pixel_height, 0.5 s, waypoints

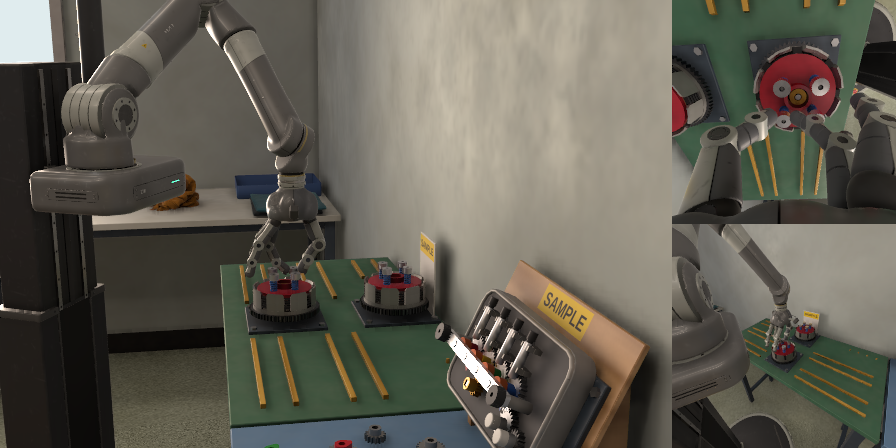R -97 472 1706, 0 100 -1, -100 0 -5, 16, tips 0 -21 175, 30 95 176, 0 18 177, -30 94 176. Base. Camera 594, 0 22 98, 100 1 0

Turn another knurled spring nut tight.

R292258134501469500516t500493501i500522487m500509500r500519489 B500500501
